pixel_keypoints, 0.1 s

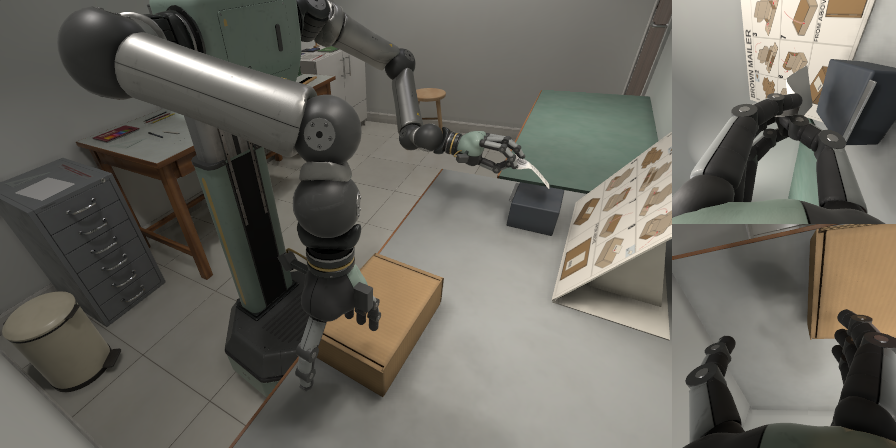R 1 176 531, 4 85 52, 58 -44 68, 118, tips 0 -69 145, 23 67 146, 0 67 146, -23 67 146. L 458 -165 921, 85 33 -41, 0 78 62, 0, tips 0 3 142, 23 9 140, 0 -9 147, -23 3 144. Base. Camera 1388, -9 -81 -58

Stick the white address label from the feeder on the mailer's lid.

R496583502469730499526633504t500500500i500500501m500500500r500500500 L631385500t500489494i500497502m500520491r500499501 B500500500
